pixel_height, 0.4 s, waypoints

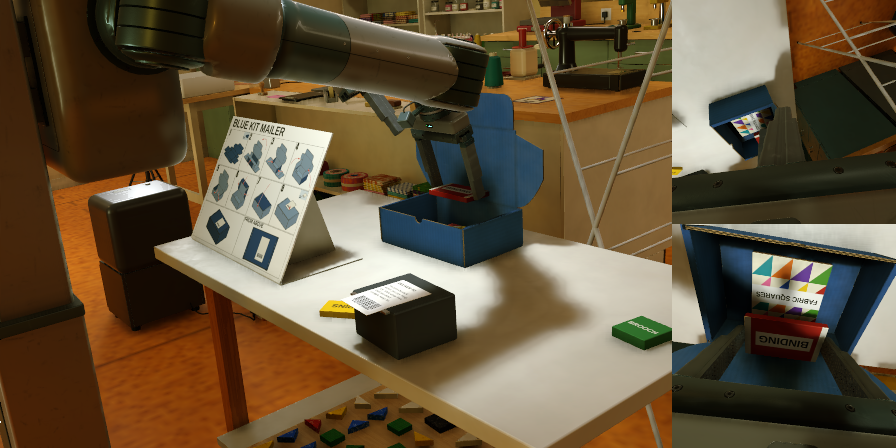R 210 403 1502, 22 96 16, -58 0 81, 109. L 110 308 1715, 50 81 -30, 78 -27 56, 0. Base. Camera 516, -3 29 96, 100 10 0

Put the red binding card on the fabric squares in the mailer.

R457197091500502500497 L396127208500500500502
